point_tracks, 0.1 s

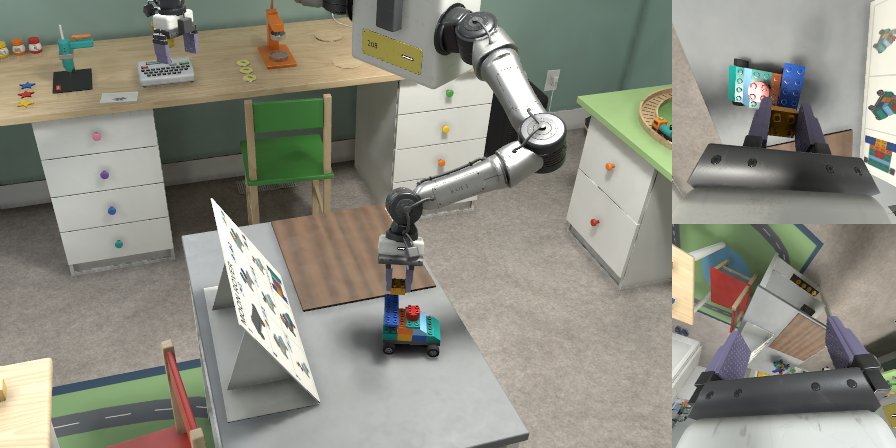R -406 -438 1885, 2 87 50, 52 -43 74, 94. L 136 131 1599, -5 98 21, -100 -6 4, 31. Base. Camera 1206, 1 -81 -59
0: (170.7, 4.6, 1.825)
1: (161.3, 58.1, 1.843)
2: (191.3, 46.4, 1.927)
10: (401.1, 229.5, 1.574)
11: (385.8, 282.5, 1.600)
12: (409.1, 283.9, 1.598)
base: (0.000, 0.000, 0.000)

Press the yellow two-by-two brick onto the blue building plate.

0: (170.7, 4.6, 1.825)
1: (161.3, 58.1, 1.843)
2: (191.4, 46.3, 1.927)
10: (396.8, 234.9, 1.557)
11: (388.3, 288.9, 1.582)
12: (397.6, 289.5, 1.582)
